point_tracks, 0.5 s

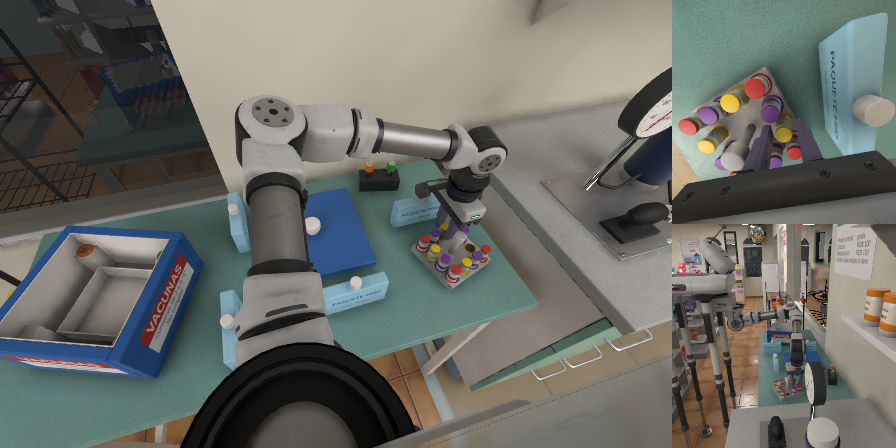R 255 10 690, 0 62 78, -30 -75 59, 31. Base. Head -16 52. Camera 598, 0 -62 -79
0: (460.5, 191.3, 0.596)
1: (449.3, 235.7, 0.675)
2: (437.9, 219.2, 0.706)
base: (0.000, 0.000, 0.000)
head: (-0.275, 0.905)

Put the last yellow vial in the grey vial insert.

0: (460.0, 172.3, 0.552)
1: (448.1, 222.2, 0.631)
2: (436.0, 205.2, 0.661)
